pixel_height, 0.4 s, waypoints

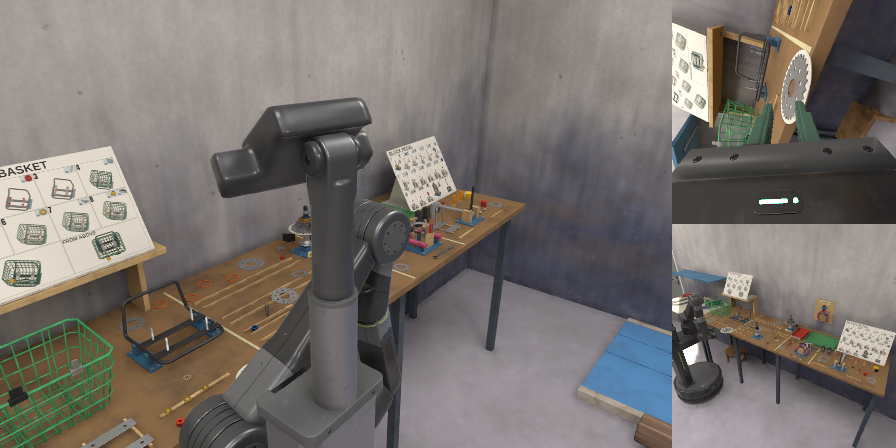R -117 776 938, -78 20 59, 36 92 17, 26. Base. Camera 812, 0 38 93, 100 1 0

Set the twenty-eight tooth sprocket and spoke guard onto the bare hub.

R284391004484521542500 B500500500
